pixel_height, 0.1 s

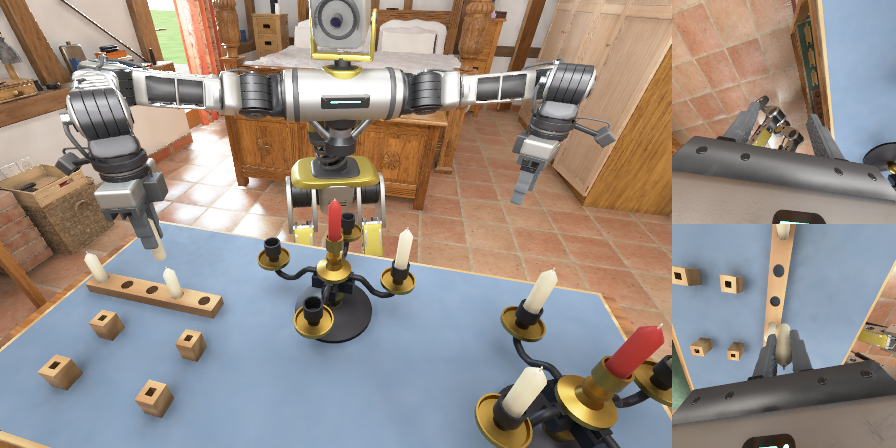R -312 340 424, 0 100 -1, -15 0 99, 18. L 395 323 570, 0 100 0, -67 0 -74, 67. Base. Camera 488, 1 59 81, 100 -1 0

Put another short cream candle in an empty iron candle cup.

R176219170501496500482 L522190166 B500500500
